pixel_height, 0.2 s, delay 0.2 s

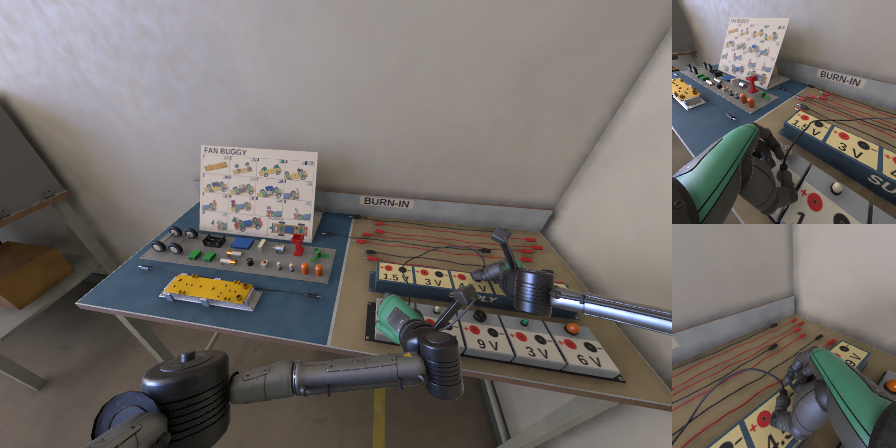R 374 466 427, -24 76 60, 91 -3 41, 9, tips 18 30 106, 18 64 108, 6 44 74, -10 40 66, -22 39 59. L 162 486 321, 44 78 46, 70 2 -71, 8, tips 18 -30 107, 18 -64 108, 6 -43 74, -10 -40 66, -21 -39 60. Base. Head 0 31. Camera 542, 0 59 80, 100 0 0

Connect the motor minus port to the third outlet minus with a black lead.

R481269085496499503493t500503500i501492500m500500500r500500499l501500499 L407309065498500500493t500496500i501508500m500500500r500500500l500500500 B500500500
